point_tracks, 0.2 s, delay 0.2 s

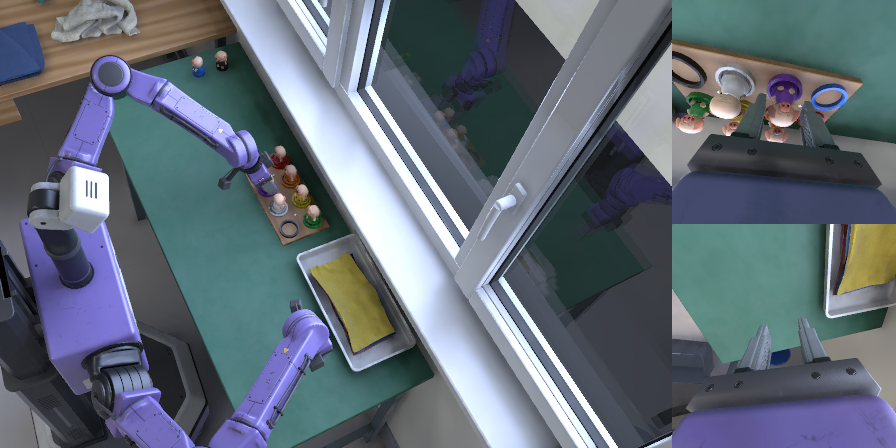R -58 309 1598, 1 43 90, 88 -43 19, 40. L -188 -118 1914, 23 32 92, -47 -79 39, 49. Base. Camera 2410, 11 -49 -86
0: (306.7, 344.4, 1.490)
1: (297.5, 365.3, 1.593)
2: (321.0, 353.1, 1.604)
10: (250.5, 162.1, 1.804)
11: (260.1, 170.0, 1.927)
12: (271.0, 189.4, 1.901)
base: (0.000, 0.000, 0.000)

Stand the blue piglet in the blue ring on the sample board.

10: (245.7, 156.6, 1.775)
11: (255.7, 165.0, 1.899)
12: (266.8, 184.6, 1.872)
